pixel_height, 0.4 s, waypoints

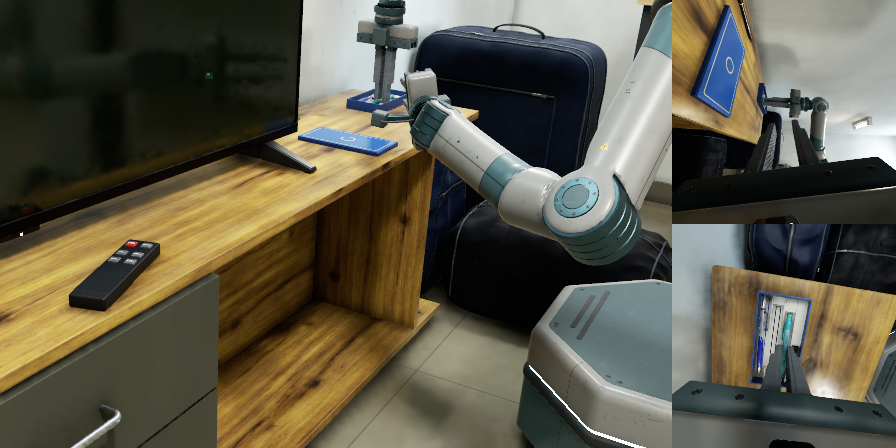R 132 430 1906, 0 100 0, 89 0 -47, 8. L 158 340 1562, -10 0 100, -21 -98 -2, 30. Base. Camera 453, 2 37 93, 100 -6 0

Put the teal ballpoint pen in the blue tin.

R381096023499500499515 L408090115500500500500 B500500500
